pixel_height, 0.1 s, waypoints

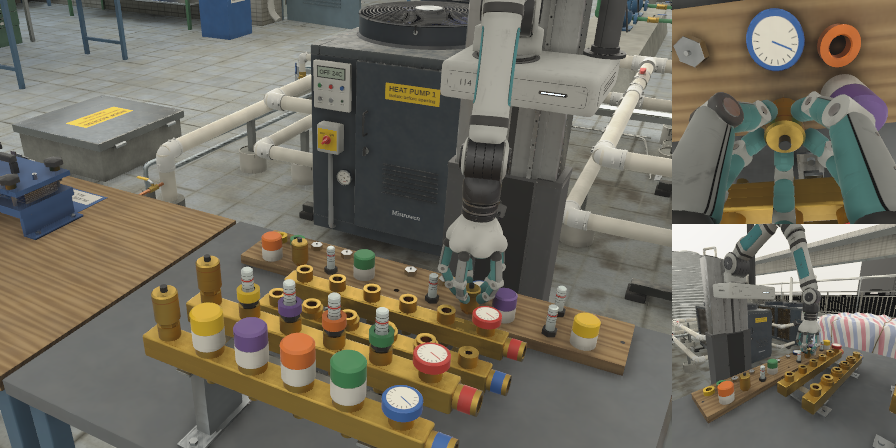R 242 647 1010, 0 100 0, 2 0 -100, 31, tips 0 -23 148, 23 -7 148, 14 20 147, -14 19 148, -21 -7 148. Base. Camera 712, 0 45 89, 100 0 0

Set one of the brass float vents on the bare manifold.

R470289065500500500483t500511494i485505491m491488492r509489492l513505492 B500501500
